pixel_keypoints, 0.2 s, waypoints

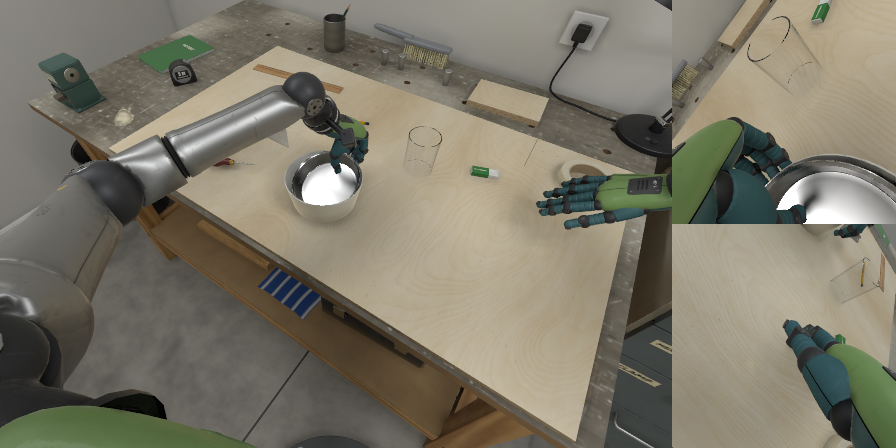R 484 9 637, 19 53 83, -87 -30 39, 28, tips 55 104 74, 27 143 97, 5 151 105, -17 145 98, -40 122 85. L 24 -132 765, -7 60 80, -79 45 -41, 29, tips 15 -23 124, 21 -67 125, 4 -67 125, -12 -68 122, -27 -70 109. Camera 1444, 0 -61 -79

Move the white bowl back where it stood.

R794447500777513498743499502t500500500i500500500m500503495r500500500l500500500 L516343503504415507515406498t501495500i500499500m500500500r500500500l500500500
